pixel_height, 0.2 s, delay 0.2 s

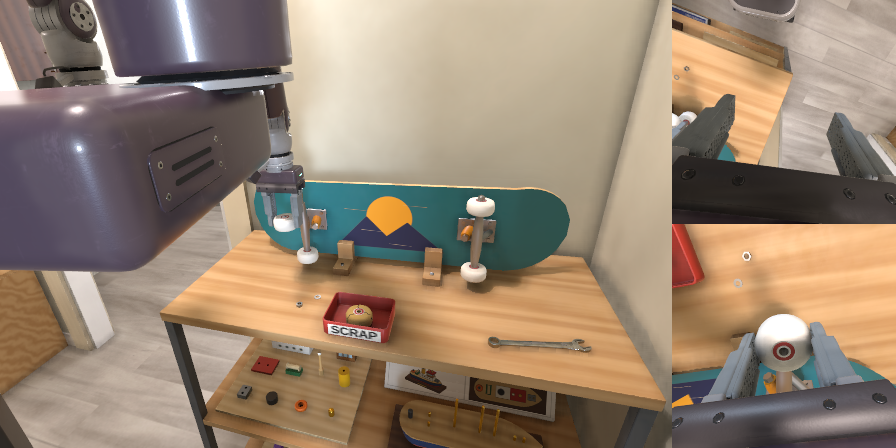R -135 324 754, 0 100 0, -96 0 29, 52. L -399 144 618, 0 100 0, -99 0 13, 94. Base. Camera 495, -3 41 91, 100 6 0

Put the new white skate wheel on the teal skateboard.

R287176263499490500490 L110165351500500500500 B500500500
